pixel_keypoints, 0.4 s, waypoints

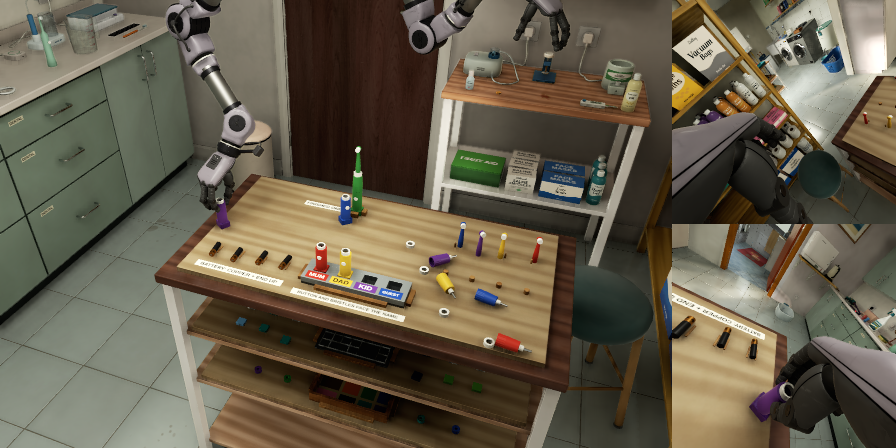R -312 -54 1572, 0 81 58, -65 44 -62, 20, tips 14 29 124, 22 65 125, 5 65 125, -11 40 62, -27 38 56. L 534 -484 1534, 0 82 58, -75 -38 54, 96, tips 15 12 123, 26 -105 124, 5 -106 125, -16 -106 122, -40 -102 103. Base. Camera 953, 0 -82 -58

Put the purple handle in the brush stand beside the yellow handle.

R379403494388458491381464497t502514496i499492498m500494498r500501496l500501497 L709156500 B500500500
